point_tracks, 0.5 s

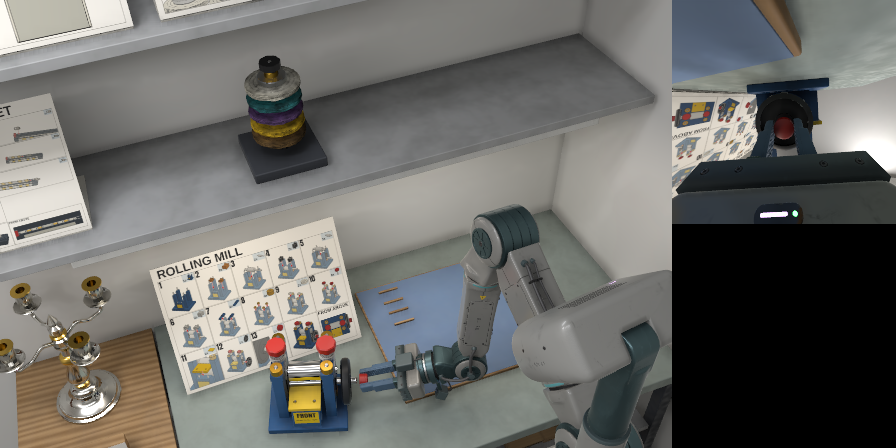R 64 333 1615, -94 24 23, 0 68 -73, 27. Base. Camera 1417, -6 -73 -68
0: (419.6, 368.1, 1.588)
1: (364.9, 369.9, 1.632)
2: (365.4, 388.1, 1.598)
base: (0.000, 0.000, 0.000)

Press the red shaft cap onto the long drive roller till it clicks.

0: (413.9, 368.1, 1.587)
1: (359.6, 375.2, 1.623)
2: (359.7, 383.0, 1.608)
